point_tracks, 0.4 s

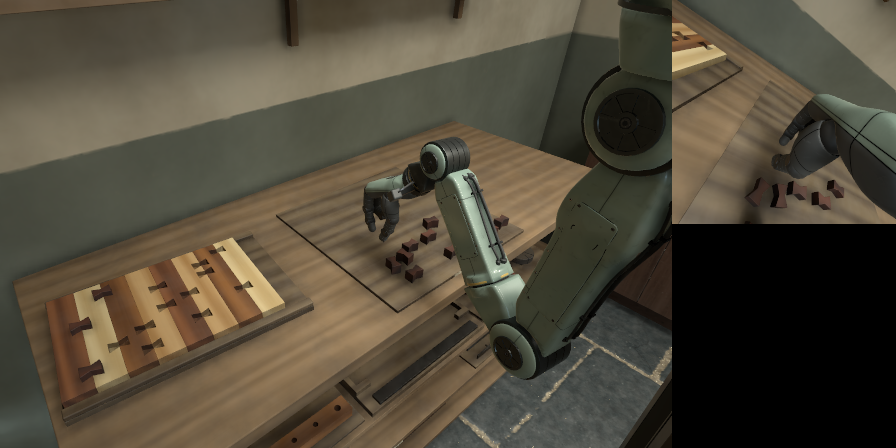R 96 13 978, -7 82 57, -54 -51 67, 8, tips 19 37 149, 21 76 150, 8 52 89, -13 48 80. Base. Camera 649, 0 -83 -56
0: (384.5, 182.6, 0.910)
1: (381.2, 231.9, 0.969)
2: (373.5, 225.4, 0.988)
3: (0.019, 0.037, 0.149)
4: (0.021, 0.076, 0.150)
5: (0.008, 0.052, 0.089)
6: (-0.013, 0.048, 0.080)
base: (0.000, 0.000, 0.000)

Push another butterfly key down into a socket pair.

0: (416.9, 182.8, 0.933)
1: (413.6, 230.2, 0.994)
2: (405.4, 223.9, 1.014)
3: (0.020, 0.037, 0.149)
5: (0.008, 0.052, 0.090)
